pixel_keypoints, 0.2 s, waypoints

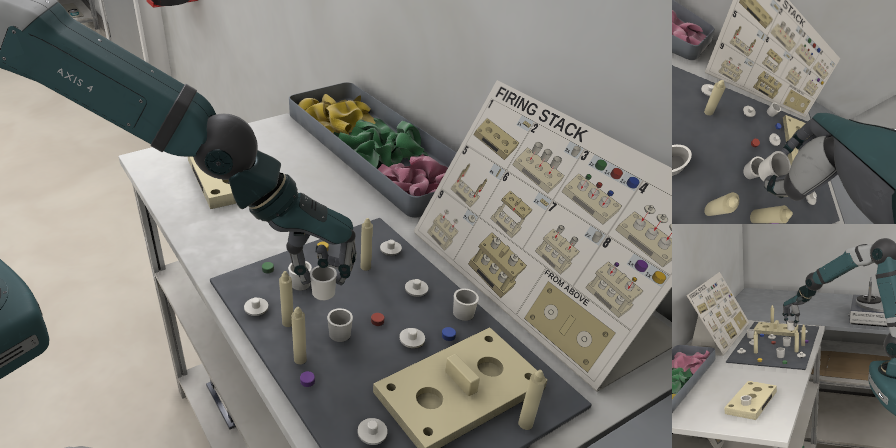R -15 71 863, 0 81 58, 100 2 -3, 19, tips 15 21 124, 15 67 125, 6 44 67. Base. Camera 688, 0 -81 -59

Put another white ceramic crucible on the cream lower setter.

R470424548464531543480530546t501509498i501490498m500500498 B500500500
